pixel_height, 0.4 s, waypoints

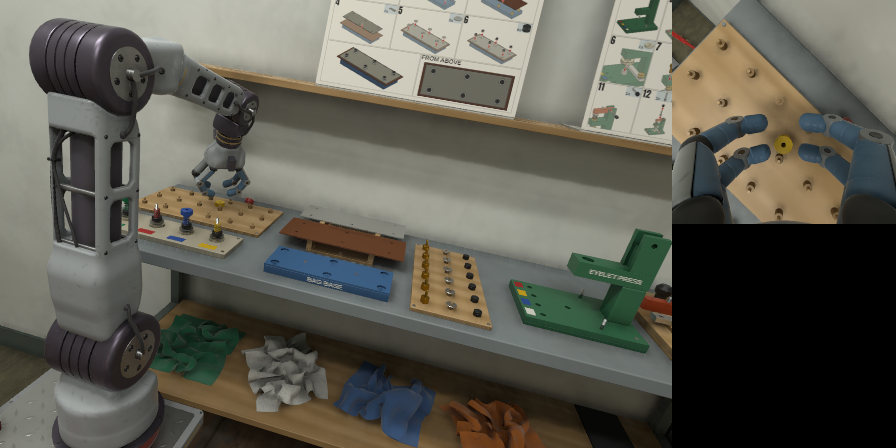R -253 344 988, -19 94 29, 84 0 55, 30, tips 18 -23 131, 18 23 130, -18 23 130, -18 -23 130. Base. Camera 379, 6 36 93, 99 -15 0

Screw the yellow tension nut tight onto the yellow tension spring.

R216200009500500500499t500499500i500500500m500500500r500500500 B500500500
